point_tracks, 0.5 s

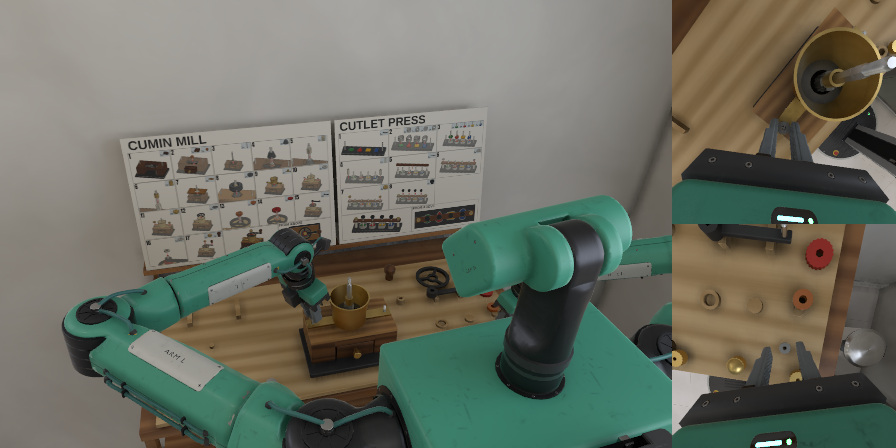R 409 236 1248, -14 69 71, 86 -28 44, 35. L -52 202 1158, 18 72 67, 69 40 -61, 18. Camera 932, 0 -84 -55
0: (523.5, 291.2, 1.162)
1: (495.5, 324.6, 1.236)
2: (511.8, 316.3, 1.260)
10: (299.7, 278.0, 1.077)
11: (317.4, 316.8, 1.146)
12: (306.4, 308.4, 1.169)

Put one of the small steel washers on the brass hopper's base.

0: (523.2, 291.1, 1.163)
1: (495.2, 324.5, 1.237)
2: (511.5, 316.2, 1.261)
10: (300.2, 284.0, 1.086)
11: (315.1, 320.1, 1.161)
12: (309.3, 315.6, 1.173)
